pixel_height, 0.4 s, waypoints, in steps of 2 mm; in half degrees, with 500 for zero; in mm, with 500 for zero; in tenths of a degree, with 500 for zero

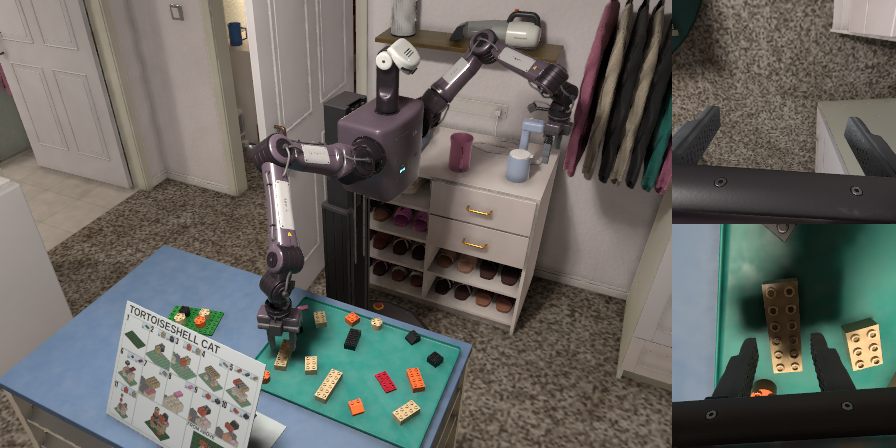R -175 1140 1078, 0 100 0, 98 0 -19, 46. L 691 898 1687, 0 100 0, 57 0 82, 110. Base. Camera 2036, -2 57 82, 100 3 0

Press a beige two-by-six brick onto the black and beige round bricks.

R283351432500499500500 L550152569 B500500500
